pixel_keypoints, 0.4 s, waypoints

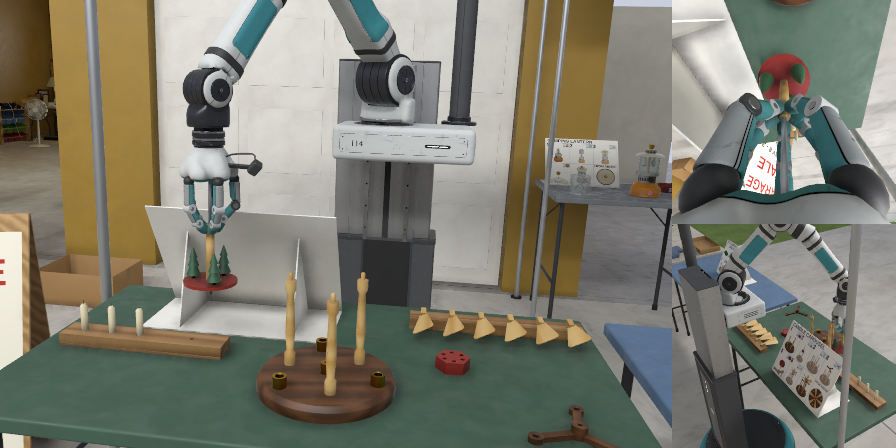R -239 3 1150, -3 98 22, -97 2 -24, 9, tips 0 -13 145, 13 -3 146, 7 10 146, -7 10 146, -12 -4 146. Base. Camera 529, 3 -97 -22

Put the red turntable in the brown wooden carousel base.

R416354449428453454404454448t500525481i465511469m479471470r522470469l535511469 B500500500
